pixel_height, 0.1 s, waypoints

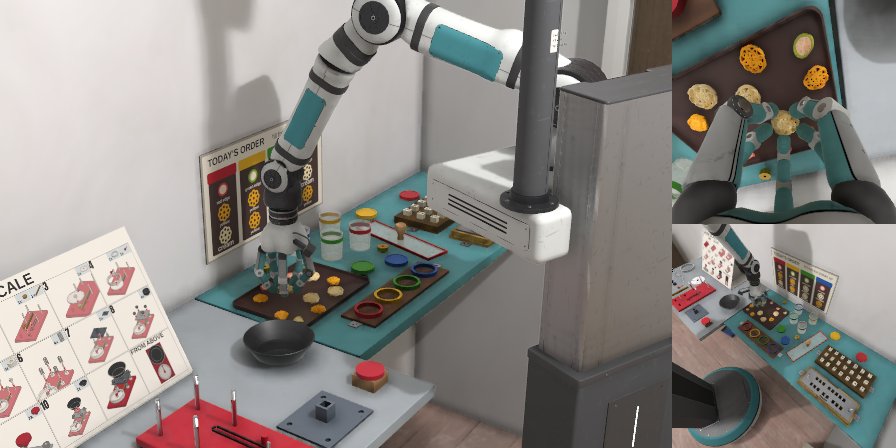R -113 924 1822, 0 100 0, -94 0 34, 33, tips 0 -25 146, 23 -7 146, 14 20 146, -15 20 146, -22 -7 146. Base. Camera 971, 0 40 92, 100 1 0

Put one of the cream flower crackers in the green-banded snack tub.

R288263085500500500485t500502498i497502498m498497498r502497498l501500499
